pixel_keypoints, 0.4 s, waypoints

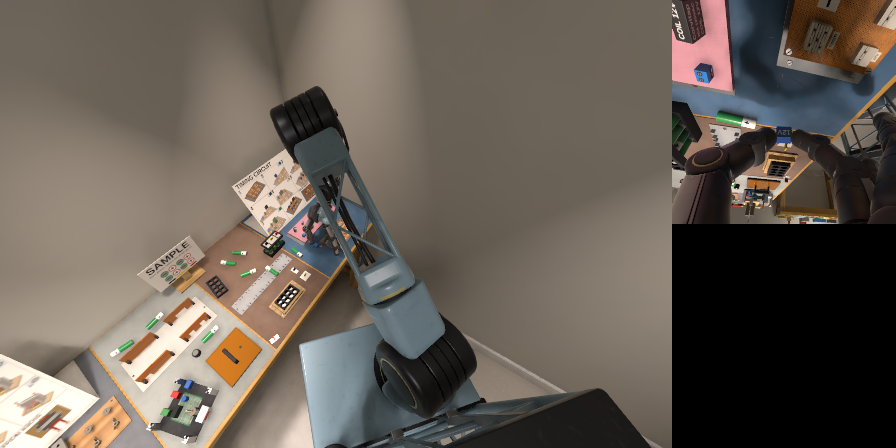R -86 78 1041, -20 90 40, 92 31 -25, 15, tips 0 -21 176, 30 107 170, 0 18 178, -30 107 170. Base. Camera 924, 0 -64 -77

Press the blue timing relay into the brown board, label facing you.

R479475509477508525481509532t500504499i500499500m500494498r500499500
